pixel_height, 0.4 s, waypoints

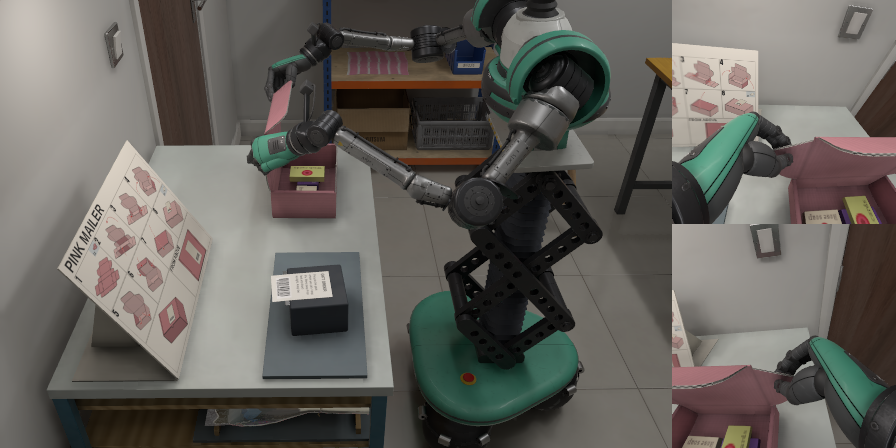R -155 712 1550, -19 74 -65, -96 -1 28, 0, tips 15 38 124, 23 51 124, 6 53 126, -10 40 59, -21 40 53. L -156 715 1248, -16 74 65, 98 1 22, 0, tips 15 -42 124, 23 -54 125, 6 -56 125, -10 -40 59, -21 -39 53. Base. Camera 901, 0 58 81, 100 0 0

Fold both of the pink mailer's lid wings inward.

R282100186503525507500t501515494i498496498m499491495r500501498l500501499 L273158183498475508500t502482493i498507497m499509496r500499498l500499498 B500500500
